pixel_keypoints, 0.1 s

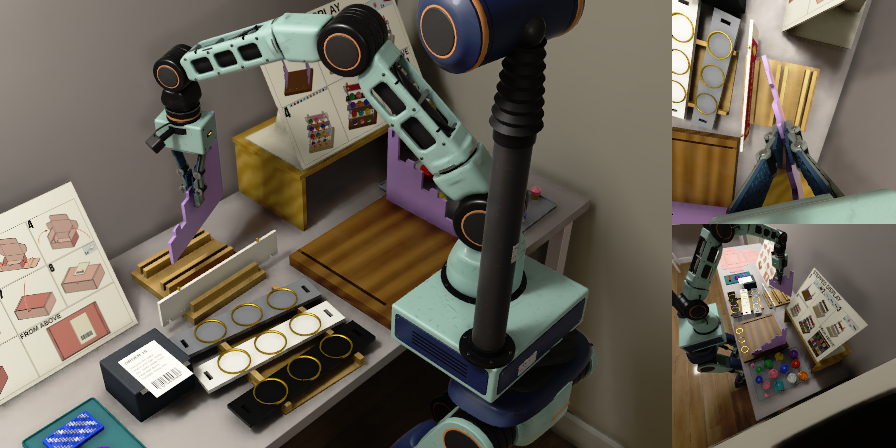R -277 -56 1755, 1 78 63, -95 -19 25, 5. Base. Camera 1206, -1 -79 -61

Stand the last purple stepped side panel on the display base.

R362376493373453495364452493 B500500500
